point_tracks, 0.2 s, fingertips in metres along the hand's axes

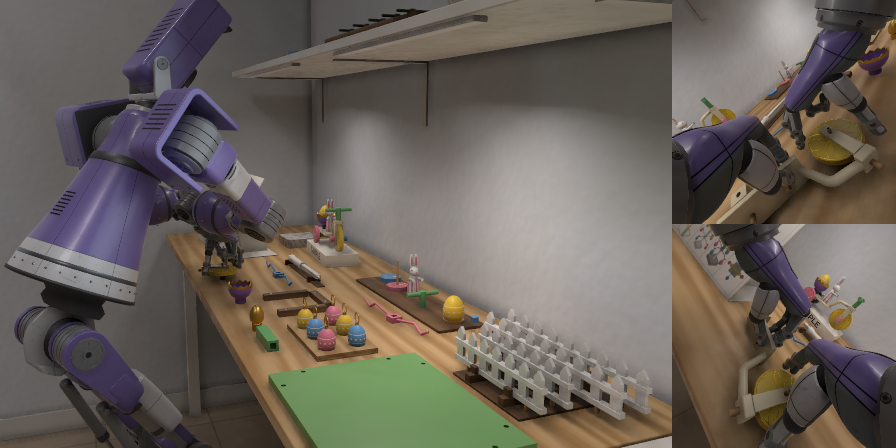R -332 126 1862, 1 99 17, 68 -13 72, 96, tips 15 -10 124, 23 103 125, 6 103 125, -10 41 64. L -334 101 1948, 15 99 8, -96 12 24, 2, tips 16 -39 124, 21 -58 127, 4 -54 125, -12 -52 121. Base. Camera 476, 0 -99 -17
0: (219.2, 225.6, 1.842)
1: (204.5, 269.9, 1.821)
2: (236.8, 262.7, 1.904)
3 thumb: (0.015, -0.010, 0.124)
4 index: (0.023, 0.103, 0.125)
5 middle: (0.006, 0.103, 0.125)
6 ring: (-0.010, 0.041, 0.064)
10: (219.2, 217.1, 1.939)
11: (222.2, 256.4, 1.951)
12: (228.8, 255.6, 1.946)
13 thumb: (0.016, -0.039, 0.124)
14 index: (0.021, -0.058, 0.127)
15 middle: (0.004, -0.054, 0.125)
16 ring: (-0.012, -0.052, 0.121)
base: (0.000, 0.000, 0.000)

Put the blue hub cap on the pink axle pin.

0: (219.2, 225.7, 1.842)
1: (204.6, 269.9, 1.821)
2: (236.8, 262.7, 1.904)
3 thumb: (0.015, -0.009, 0.124)
4 index: (0.023, 0.104, 0.125)
6 ring: (-0.010, 0.041, 0.065)
10: (219.3, 217.4, 1.939)
11: (222.5, 256.6, 1.951)
12: (228.6, 255.9, 1.946)
13 thumb: (0.015, -0.064, 0.112)
14 index: (0.020, -0.044, 0.122)
15 middle: (0.005, -0.048, 0.121)
16 ring: (-0.012, -0.049, 0.120)
